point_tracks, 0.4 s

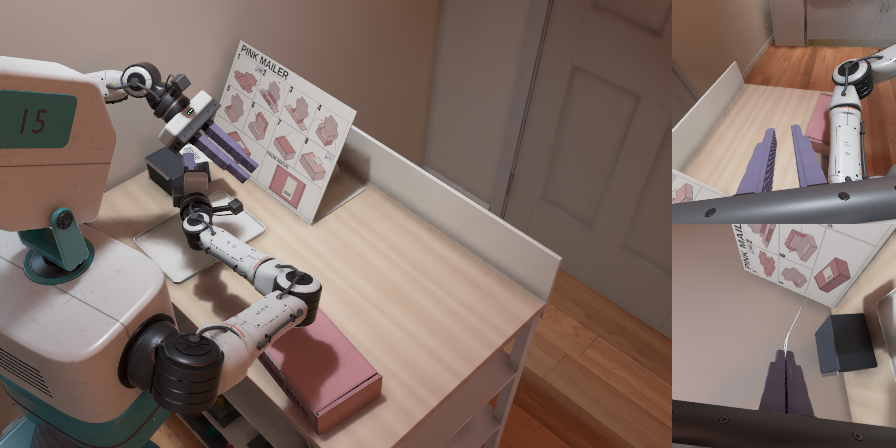R -338 -148 1691, -24 -63 74, -17 77 61, 0. L -173 -103 1428, 74 65 16, -42 64 -64, 22. Base. Camera 1274, 0 -70 -71
0: (192.3, 190.0, 1.602)
1: (187.6, 154.9, 1.684)
2: (187.2, 162.3, 1.697)
10: (197.5, 128.1, 1.409)
11: (240.0, 176.2, 1.415)
12: (250.8, 163.2, 1.442)
base: (0.000, 0.000, 0.000)

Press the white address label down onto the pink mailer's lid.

0: (192.5, 189.8, 1.602)
1: (188.1, 154.8, 1.684)
2: (187.7, 162.0, 1.697)
10: (198.1, 128.3, 1.408)
11: (240.6, 176.4, 1.415)
12: (251.4, 163.3, 1.442)
base: (0.000, 0.000, -0.224)
